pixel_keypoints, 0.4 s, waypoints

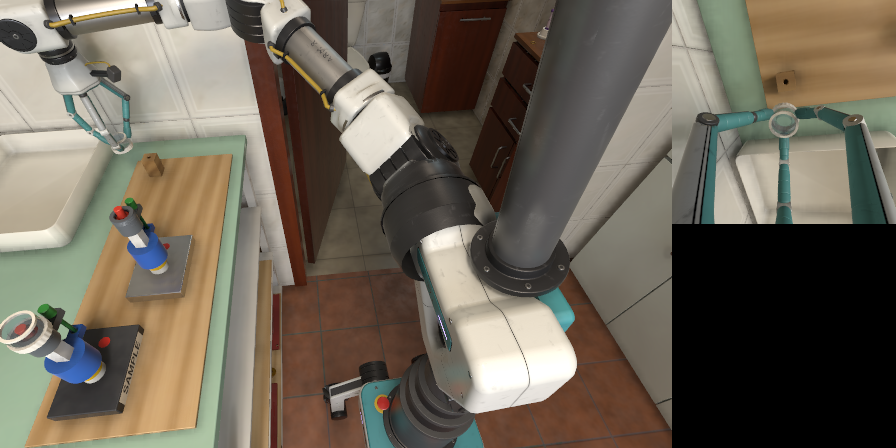R -500 -193 808, 0 56 83, -54 70 -47, 33, tips 0 -23 198, 20 12 199, -20 12 199. Base. Camera 1458, -1 -64 -77

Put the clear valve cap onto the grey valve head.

R230308378269376389261395388t500519494i472482487m528484488 B500500500
